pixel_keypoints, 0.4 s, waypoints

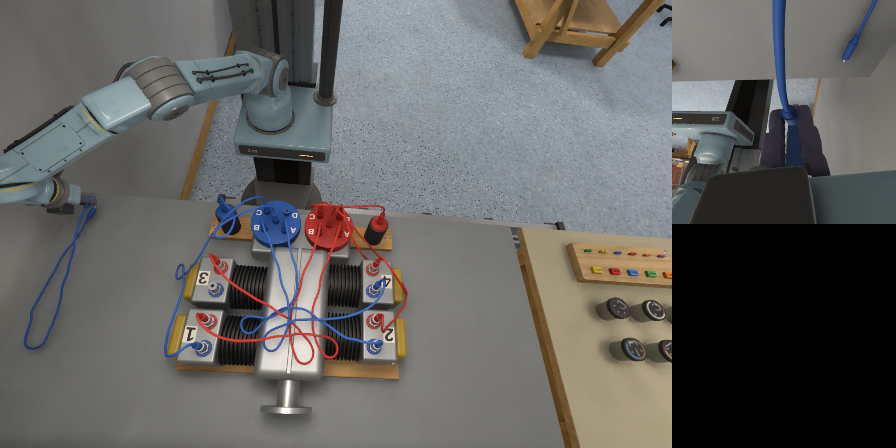R -606 -56 784, 3 12 99, -100 7 2, 12. Base. Camera 883, 10 -46 -88

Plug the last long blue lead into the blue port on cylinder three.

R214431399270469404262474402 B500500500
